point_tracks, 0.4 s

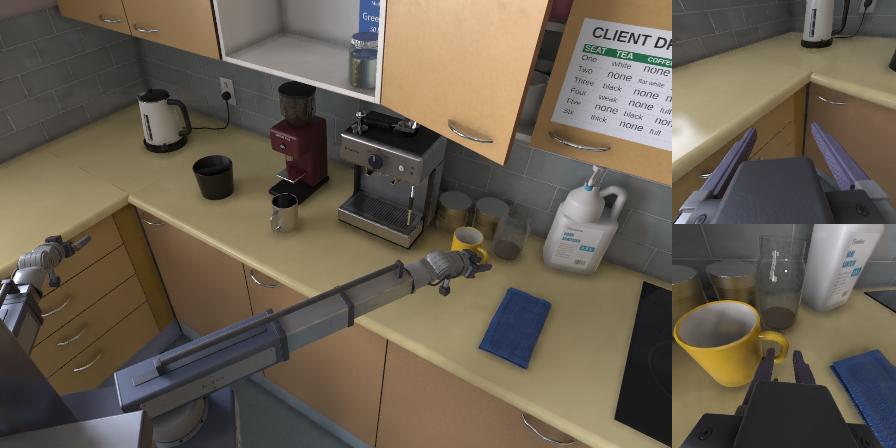R 429 116 1334, 70 5 72, 60 52 -61, 26. L -810 52 1401, -18 -21 96, 98 -13 15, 80. Camera 1906, 0 -76 -65
0: (461.5, 263.3, 1.248)
1: (475.7, 258.2, 1.348)
2: (488.2, 267.2, 1.320)
10: (54.6, 250.3, 1.285)
11: (88.1, 237.7, 1.408)
12: (53.3, 242.1, 1.393)

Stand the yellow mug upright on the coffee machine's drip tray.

0: (465.0, 261.1, 1.255)
1: (479.0, 256.2, 1.355)
2: (491.5, 265.0, 1.327)
10: (54.6, 250.6, 1.286)
11: (88.1, 237.8, 1.409)
12: (53.3, 242.2, 1.393)
